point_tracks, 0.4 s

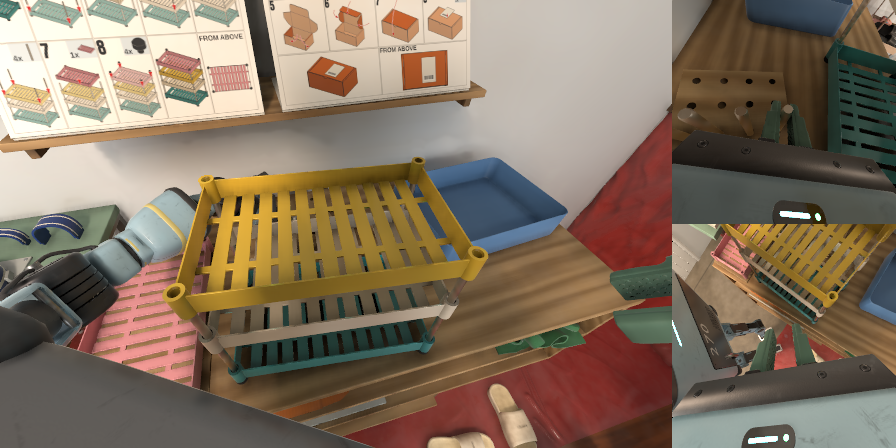R 197 51 179, -49 36 79, 51 -62 60, 24. L -102 -1 740, 80 29 53, 19 71 -68, 11. Base. Head 15 46. Camera 623, 0 -70 -72
0: (1186.6, 247.3, 0.084)
1: (647.9, 331.3, 0.166)
2: (637.8, 277.4, 0.192)
10: (253.4, 208.5, 0.677)
11: (297.2, 227.0, 0.729)
12: (296.1, 218.6, 0.750)
base: (0.000, 0.000, 0.000)
head: (0.261, 0.801)

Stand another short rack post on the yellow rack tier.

10: (252.8, 204.7, 0.668)
11: (297.0, 222.2, 0.724)
12: (296.2, 216.9, 0.738)
